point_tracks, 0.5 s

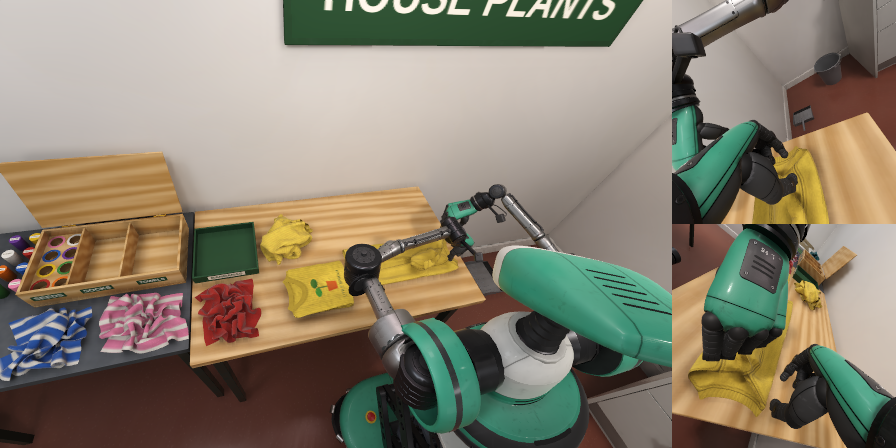R 435 20 1189, -11 63 77, -99 -1 -13, 18, tips 15 23 124, 16 68 125, 6 44 73, -10 40 65, -21 39 59. L 433 116 1117, -11 63 77, -85 34 -40, 14, tips 16 -25 123, 16 -66 124, 6 -43 73, -10 -40 65, -21 -39 59. Base. Camera 971, 10 -64 -76
0: (460.7, 207.5, 1.096)
1: (452.1, 228.3, 1.191)
2: (443.0, 228.2, 1.186)
3: (0.015, 0.023, 0.124)
4: (0.016, 0.068, 0.125)
5: (0.006, 0.044, 0.073)
6: (-0.010, 0.040, 0.065)
7: (-0.021, 0.039, 0.059)
10: (468.6, 235.0, 1.025)
11: (450.7, 256.7, 1.110)
12: (457.3, 253.1, 1.124)
13: (0.016, -0.025, 0.123)
14: (0.016, -0.066, 0.124)
15: (0.006, -0.043, 0.073)
16: (-0.010, -0.040, 0.065)
17: (-0.021, -0.039, 0.059)
base: (0.000, 0.000, 0.000)

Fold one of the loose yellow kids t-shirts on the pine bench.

0: (458.1, 211.2, 1.114)
1: (450.2, 231.1, 1.210)
2: (440.8, 231.7, 1.203)
3: (0.014, 0.023, 0.124)
4: (0.015, 0.071, 0.126)
5: (0.007, 0.044, 0.074)
6: (-0.010, 0.040, 0.066)
7: (-0.021, 0.039, 0.060)
10: (472.4, 236.8, 1.043)
11: (453.7, 257.8, 1.128)
12: (461.8, 254.5, 1.142)
13: (0.015, -0.023, 0.124)
14: (0.015, -0.071, 0.125)
15: (0.006, -0.043, 0.075)
16: (-0.010, -0.040, 0.066)
